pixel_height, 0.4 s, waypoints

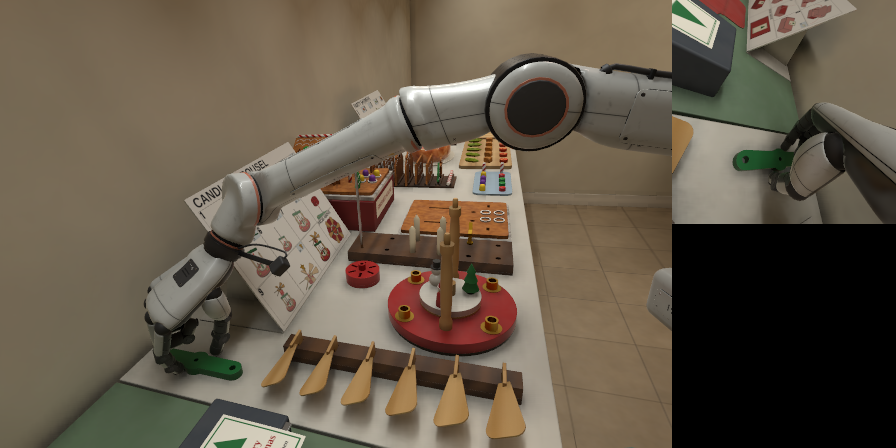R -287 462 535, -14 98 14, -79 -3 -61, 27, tips 21 32 177, 21 99 178, 9 61 106, -14 57 94, -30 55 85. Base. Camera 485, -4 41 91, 100 10 0

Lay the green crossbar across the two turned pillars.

R195356021500500501480t501509499i501489499m500500499r500500498l500500499 B500500500
